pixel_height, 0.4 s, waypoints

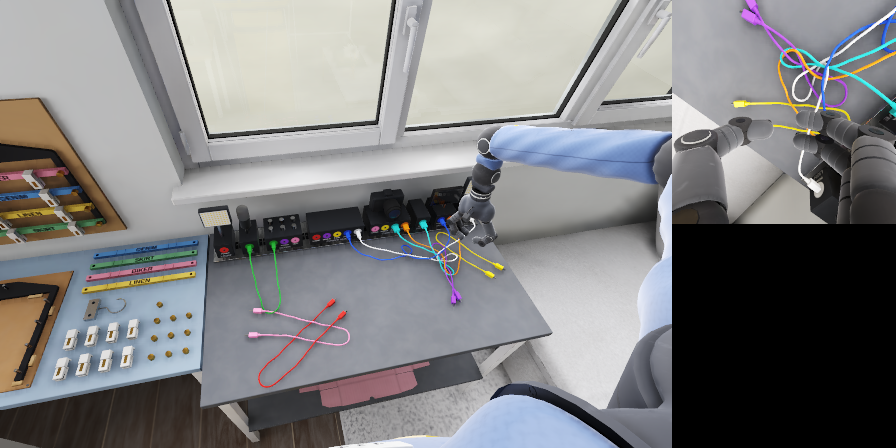R 486 860 707, 10 98 -15, -67 18 72, 24, tips 0 -24 159, 15 23 160, -15 22 160. Base. Head -16 49. Camera 961, 3 75 66, 100 -3 0

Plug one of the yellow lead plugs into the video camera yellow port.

R479247091508560502501t500500500i500500500m500500500 B500500500
